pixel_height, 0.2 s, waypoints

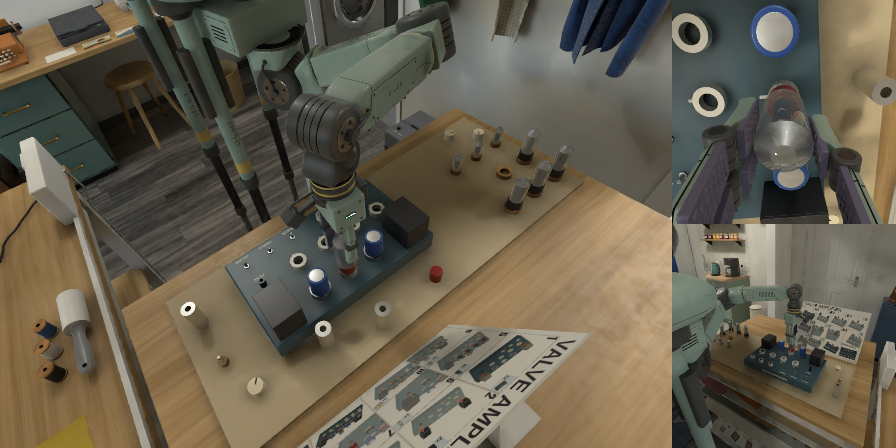R -44 502 358, 0 100 0, 50 0 -87, 36. Base. Camera 655, -9 77 63, 99 12 0

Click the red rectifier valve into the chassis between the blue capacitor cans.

R343245150500500500490
